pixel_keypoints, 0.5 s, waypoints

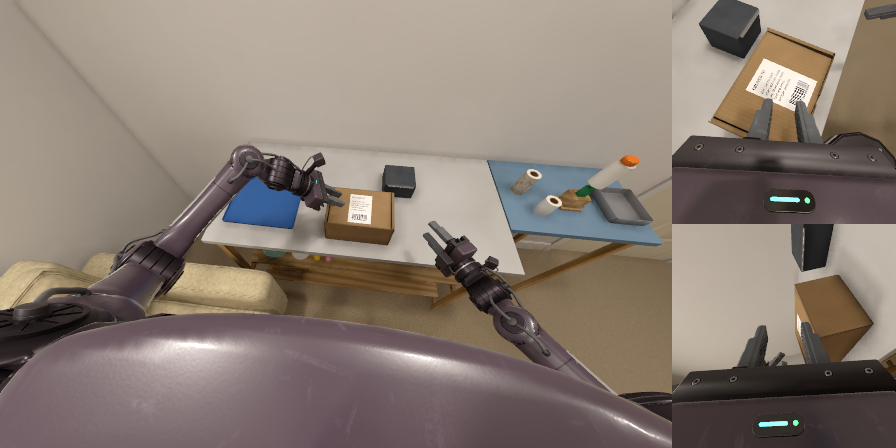R 272 21 642, -38 -69 61, -3 67 74, 40. L 9 -77 688, 73 21 65, 21 83 -51, 27. Base. Camera 1516, 0 -52 -85

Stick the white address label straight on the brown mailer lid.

R623559500 L443426466480459463477436474 B500500500
